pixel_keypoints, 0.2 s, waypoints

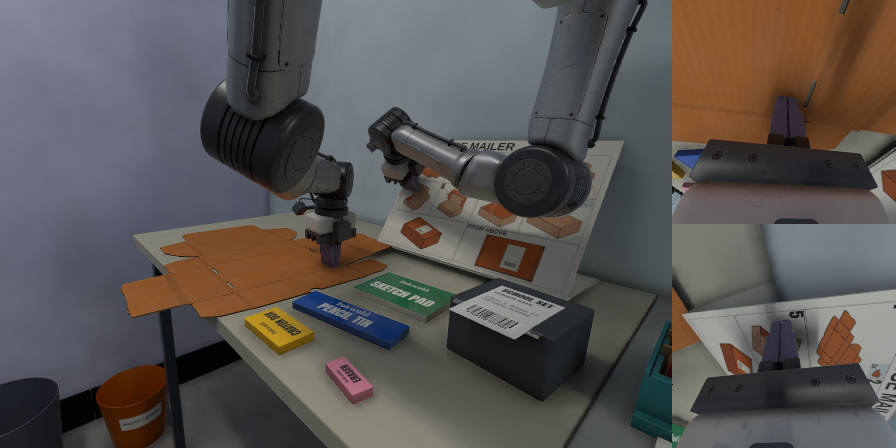R 187 -98 855, 40 59 70, 59 -75 29, 0. L -13 76 735, -4 96 28, 81 -14 58, 0. Base. Camera 260, 1 -97 -23

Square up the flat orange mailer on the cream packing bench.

R562390501572448500579437502 L489487487493568485482572479 B500500500
